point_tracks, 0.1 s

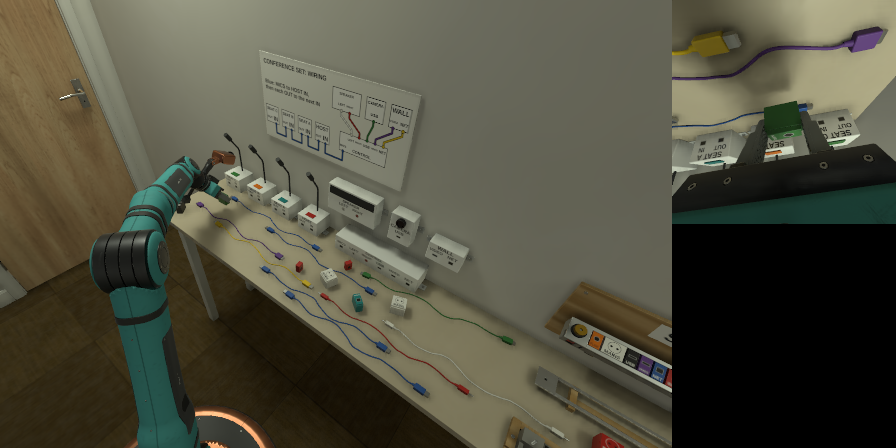R -464 -111 1327, 29 32 90, -82 -40 41, 44. Base. Camera 880, 5 -76 -65
0: (202.8, 183.3, 1.218)
1: (227.3, 198.9, 1.314)
2: (216.8, 193.3, 1.340)
base: (0.000, 0.000, 0.000)

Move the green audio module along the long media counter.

0: (190.8, 175.7, 1.255)
1: (214.7, 190.9, 1.353)
2: (206.1, 186.3, 1.375)
